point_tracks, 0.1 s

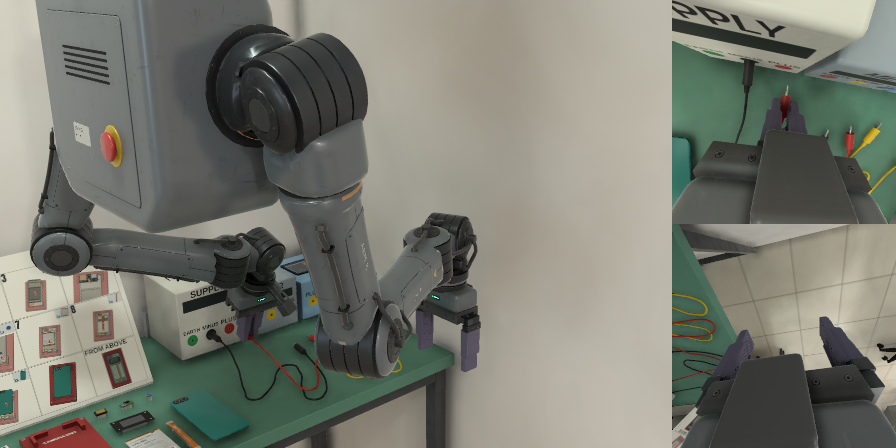R 188 217 1407, 4 95 31, 60 23 -76, 94. L -177 216 1656, -19 79 58, 80 -22 56, 12. Base. Camera 764, -4 -95 -31
0: (446.2, 285.2, 1.370)
1: (422.8, 339.5, 1.451)
2: (470.3, 362.7, 1.363)
10: (254.4, 285.9, 1.587)
11: (253.0, 328.8, 1.665)
12: (239.4, 333.3, 1.647)
base: (0.000, 0.000, 0.000)

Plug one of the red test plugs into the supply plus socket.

0: (446.1, 285.3, 1.370)
1: (422.7, 339.6, 1.451)
2: (470.2, 362.8, 1.364)
10: (252.9, 285.5, 1.587)
11: (249.1, 329.2, 1.662)
12: (240.5, 332.1, 1.651)
